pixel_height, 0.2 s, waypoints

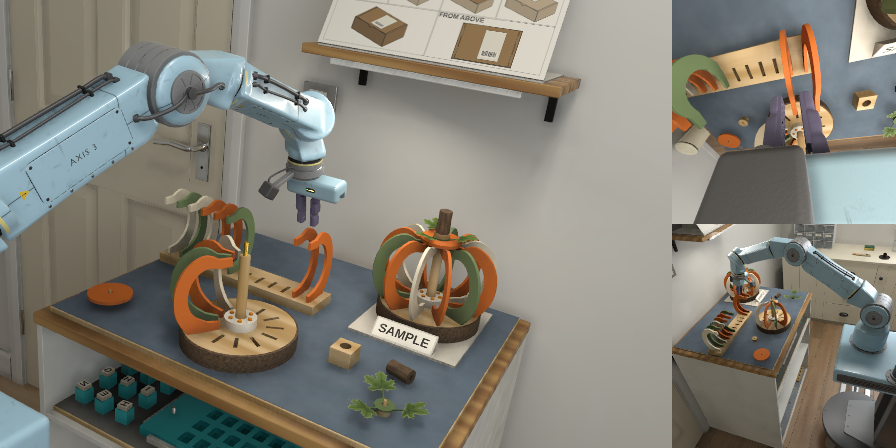R -10 418 1171, 8 99 15, 88 0 -47, 16. Base. Camera 610, 4 34 94, 99 -12 0

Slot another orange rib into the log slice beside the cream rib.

R303225174500500500500 B500500500
